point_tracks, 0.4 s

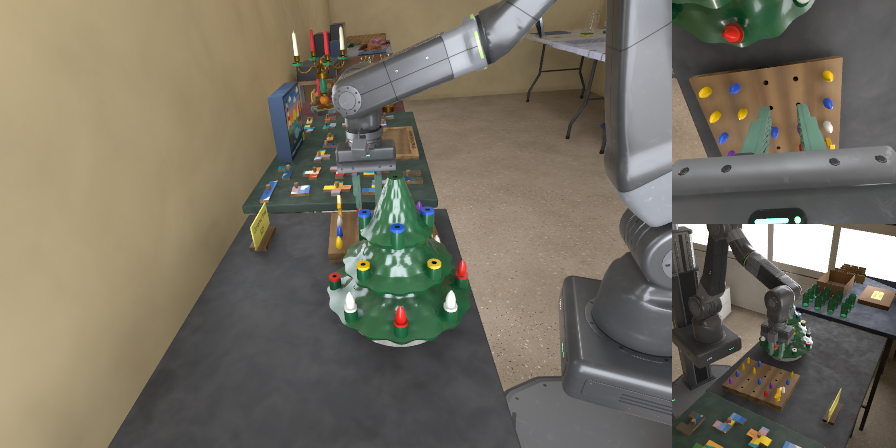R 67 -47 775, 9 86 50, -99 4 11, 28. Base. Camera 478, -9 -86 -50
0: (364.2, 143.5, 0.715)
1: (379.3, 199.6, 0.772)
2: (355.9, 200.8, 0.778)
base: (0.000, 0.000, 0.000)

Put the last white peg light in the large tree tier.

0: (335.9, 148.7, 0.794)
1: (351.4, 199.2, 0.851)
2: (330.3, 200.5, 0.856)
